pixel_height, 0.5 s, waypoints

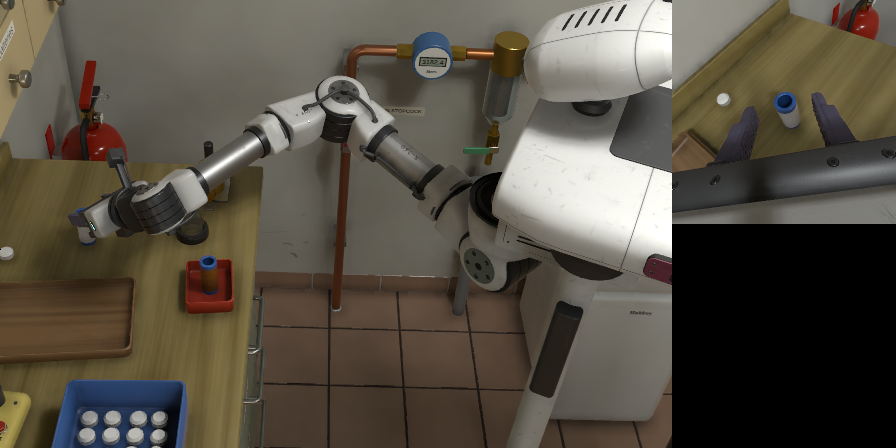R -367 1047 1150, -62 54 56, 67 0 74, 58. Base. Camera 1142, 3 68 73, 100 -4 0

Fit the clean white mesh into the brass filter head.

R083218048500500500500 B500500500
